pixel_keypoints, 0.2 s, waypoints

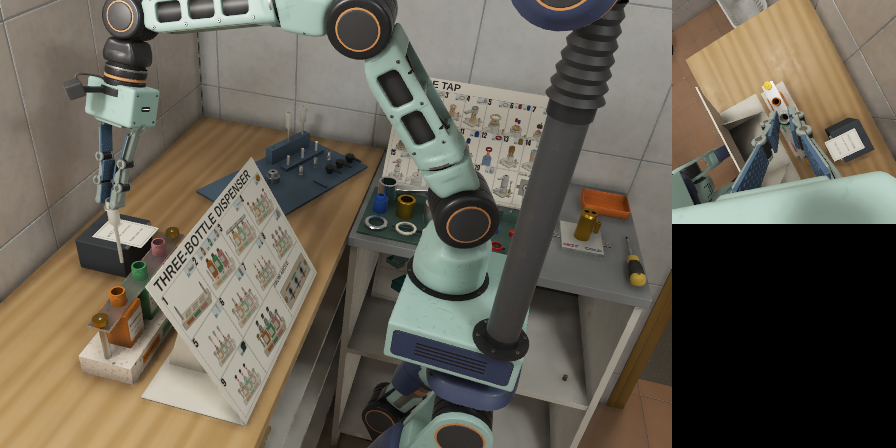R -369 -51 1009, -22 93 29, -88 -32 36, 17. Base. Camera 1722, 7 -82 -57

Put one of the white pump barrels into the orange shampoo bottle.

R277361466274474469264468462 B500500500
